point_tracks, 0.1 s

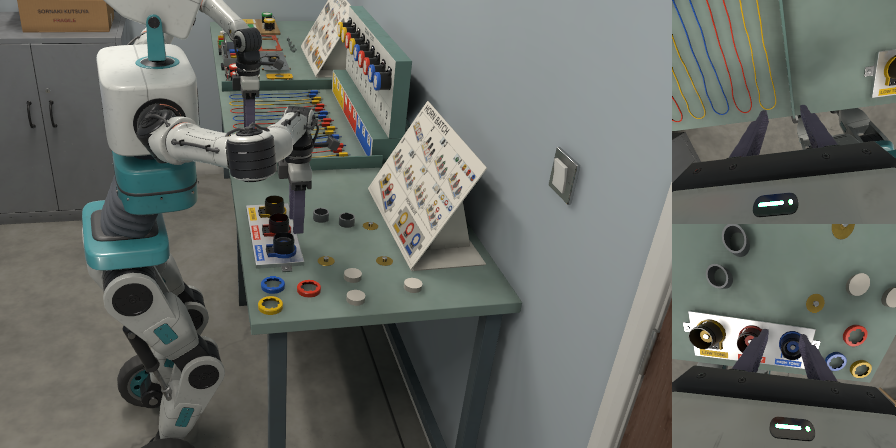R -95 -7 1705, -5 86 50, 19 50 -85, 58. L -251 -276 2050, -5 86 50, 20 50 -84, 60. Base. Camera 937, 5 -86 -50
0: (296.4, 175.4, 1.645)
1: (293.2, 212.3, 1.738)
2: (297.7, 228.4, 1.672)
10: (247.8, 87.9, 1.989)
11: (249.6, 133.2, 2.016)
12: (247.1, 122.4, 2.084)
base: (0.000, 0.000, 0.000)

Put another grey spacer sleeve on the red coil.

0: (312.7, 168.7, 1.680)
1: (308.7, 205.0, 1.773)
2: (313.8, 220.7, 1.707)
10: (247.9, 87.9, 1.990)
11: (249.7, 133.2, 2.016)
12: (247.2, 122.4, 2.084)
